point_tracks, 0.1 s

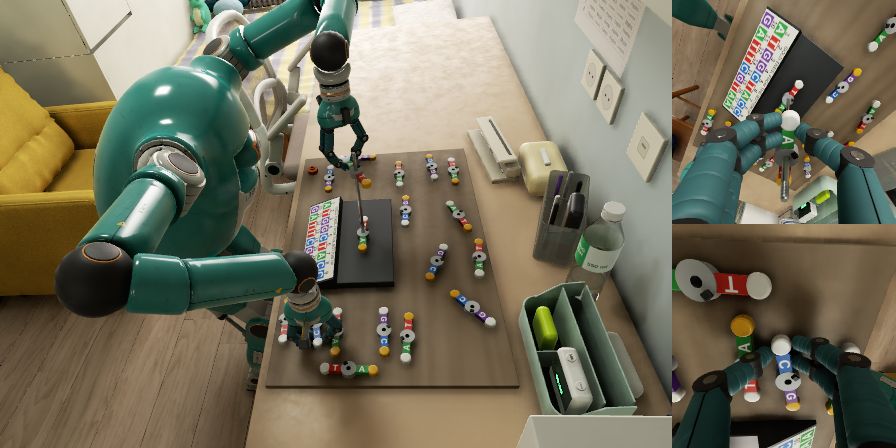R -41 232 934, 10 65 75, -99 8 7, 19, tips 0 -20 146, 12 16 146, -12 15 147. L 20 -139 989, 14 78 61, 89 -37 27, 10, tips 0 19 146, 12 -9 146, -12 -8 146. Base. Camera 1588, -13 -71 -69
0: (306.3, 306.1, 0.843)
1: (324.5, 335.3, 0.932)
2: (305.8, 336.6, 0.935)
3: (0.000, -0.020, 0.146)
4: (0.012, 0.016, 0.146)
5: (-0.012, 0.015, 0.147)
10: (336.9, 107.8, 0.916)
11: (350.5, 157.0, 0.993)
12: (338.2, 161.6, 0.985)
13: (0.000, 0.019, 0.146)
14: (0.012, -0.009, 0.146)
15: (-0.012, -0.008, 0.146)
base: (0.000, 0.000, 0.000)

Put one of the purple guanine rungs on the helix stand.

0: (305.8, 306.8, 0.845)
1: (319.0, 336.1, 0.936)
2: (309.0, 336.7, 0.937)
3: (0.000, -0.013, 0.145)
4: (0.012, 0.012, 0.146)
5: (-0.012, 0.010, 0.147)
10: (338.8, 127.5, 0.950)
11: (350.3, 174.7, 1.024)
12: (342.4, 177.9, 1.018)
13: (0.000, 0.002, 0.139)
14: (0.012, 0.003, 0.141)
15: (-0.012, 0.005, 0.140)
